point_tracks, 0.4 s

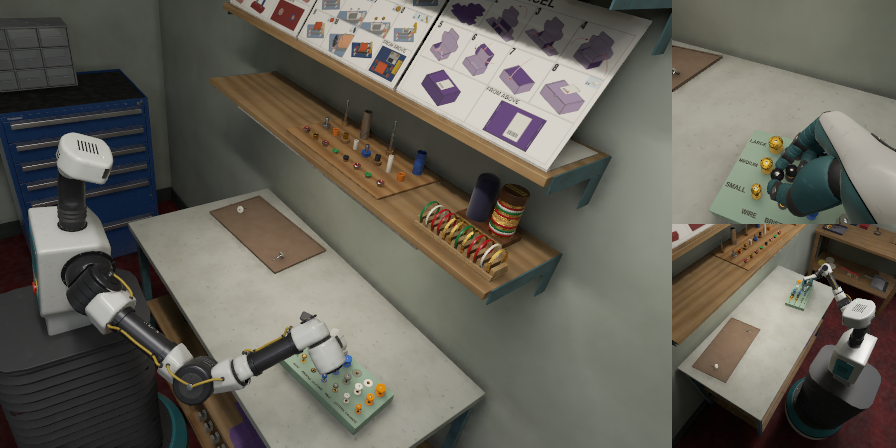R -54 339 1365, -51 40 76, 69 -33 64, 4, tips 15 32 125, 16 59 126, 7 44 70, -10 41 61, -21 40 56. Base. Camera 1189, 13 -81 -57
0: (337.7, 335.2, 1.273)
1: (312.5, 347.1, 1.357)
2: (318.8, 342.8, 1.372)
3: (0.015, 0.032, 0.125)
4: (0.016, 0.059, 0.126)
5: (0.007, 0.044, 0.070)
6: (-0.010, 0.041, 0.061)
7: (-0.021, 0.040, 0.056)
base: (0.000, 0.000, 0.000)

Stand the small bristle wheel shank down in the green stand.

0: (336.8, 339.3, 1.282)
1: (312.4, 350.5, 1.368)
2: (317.5, 346.9, 1.380)
3: (0.016, 0.037, 0.123)
4: (0.016, 0.055, 0.125)
